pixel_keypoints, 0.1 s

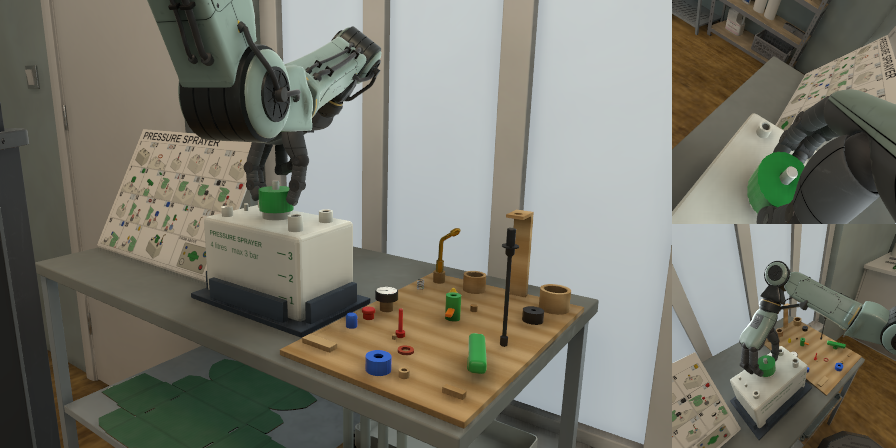R -102 -54 1002, -9 99 11, -81 -13 58, 52, tips 19 21 149, 31 91 150, 8 93 150, -14 49 74. Base. Camera 385, -1 -97 -24

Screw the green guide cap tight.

R448347494448456496433449502t501514498i499493499m500492498r500500498 B500500500
